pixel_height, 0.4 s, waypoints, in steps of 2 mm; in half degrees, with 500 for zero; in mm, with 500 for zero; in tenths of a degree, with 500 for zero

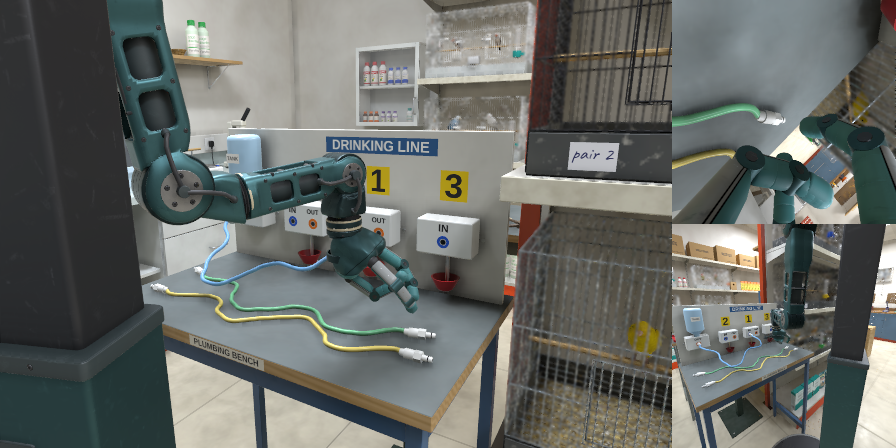R 109 320 733, 66 73 -15, 71 -68 -17, 38, tips 0 30 107, 22 13 152, -23 13 152. Base. Camera 1236, 0 24 97, 100 2 0

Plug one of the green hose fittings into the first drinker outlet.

R407319445500514500499t500500500i500500500m500500500 B500500500
